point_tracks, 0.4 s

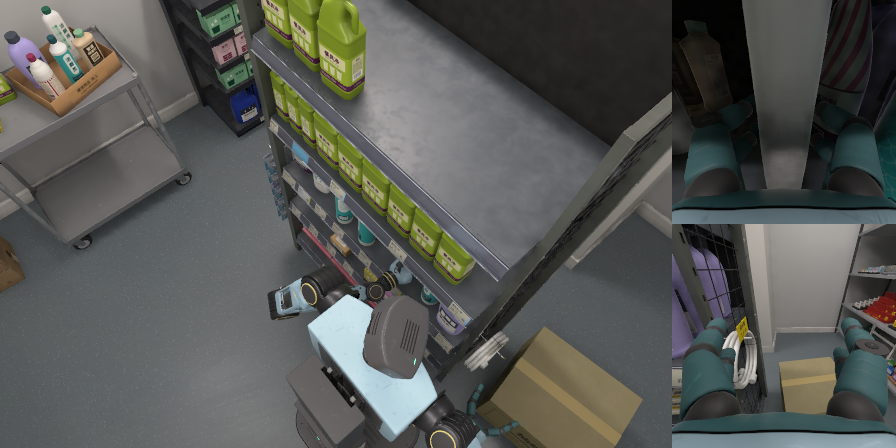R 470 539 1455, 77 -57 28, 64 67 -38, 112, tips 19 -67 131, 19 67 130, -19 67 130, -19 -67 131. L 304 112 1698, 82 -51 25, 57 72 -41, 39, tips 18 27 130, 19 -29 131, -19 -29 131, -19 27 130. Base. Camera 1655, -3 -48 -88
0: (466.1, 434.0, 1.421)
1: (477.6, 388.0, 1.480)
2: (511.6, 424.2, 1.429)
3: (0.019, -0.067, 0.131)
4: (0.019, 0.067, 0.130)
5: (-0.019, 0.067, 0.130)
6: (-0.019, -0.067, 0.131)
10: (395.7, 274.3, 1.668)
11: (428.9, 262.0, 1.685)
12: (417.9, 249.2, 1.710)
13: (0.018, 0.027, 0.130)
14: (0.019, -0.029, 0.131)
15: (-0.019, -0.029, 0.131)
16: (-0.019, 0.027, 0.130)
base: (0.000, 0.000, 0.000)

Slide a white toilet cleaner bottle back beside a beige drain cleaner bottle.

0: (466.1, 434.0, 1.421)
1: (477.6, 388.0, 1.480)
2: (511.7, 424.2, 1.430)
3: (0.019, -0.068, 0.131)
4: (0.019, 0.067, 0.131)
10: (405.9, 255.0, 1.699)
11: (435.2, 239.0, 1.724)
12: (426.2, 230.5, 1.741)
13: (0.019, 0.006, 0.123)
14: (0.019, 0.005, 0.118)
15: (-0.019, 0.005, 0.117)
16: (-0.019, -0.005, 0.117)
